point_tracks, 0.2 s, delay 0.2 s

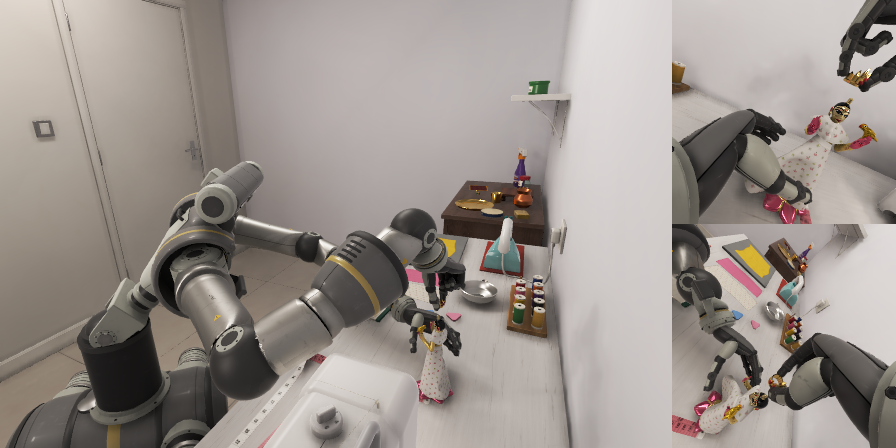R 201 148 701, 15 95 28, 64 -31 70, 8, tips 12 24 105, 13 51 105, 5 37 60, -8 34 53, -18 33 48. L 206 257 759, -6 58 -81, -98 10 15, 74, tips 12 4 104, 18 -83 106, 3 -82 106, -11 -83 102, -23 -83 88. Camera 567, -3 -95 -32
0: (434.6, 241.4, 0.668)
1: (435.9, 302.8, 0.692)
2: (442.2, 296.2, 0.711)
3: (0.012, 0.024, 0.105)
4: (0.013, 0.051, 0.105)
5: (0.005, 0.037, 0.060)
6: (-0.008, 0.034, 0.053)
7: (-0.018, 0.033, 0.048)
10: (425.5, 302.5, 0.856)
11: (410.8, 347.2, 0.766)
12: (456.7, 344.8, 0.752)
13: (0.012, 0.004, 0.104)
14: (0.018, -0.083, 0.106)
15: (0.003, -0.082, 0.106)
16: (-0.011, -0.083, 0.102)
17: (-0.023, -0.083, 0.088)

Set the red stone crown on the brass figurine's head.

0: (434.7, 241.4, 0.668)
1: (436.3, 302.4, 0.693)
2: (441.9, 296.6, 0.710)
3: (0.012, 0.026, 0.104)
4: (0.014, 0.050, 0.105)
7: (-0.018, 0.033, 0.049)
10: (422.8, 303.2, 0.857)
11: (409.2, 347.8, 0.765)
12: (454.9, 344.5, 0.753)
13: (0.013, 0.004, 0.104)
14: (0.018, -0.082, 0.105)
17: (-0.024, -0.083, 0.089)
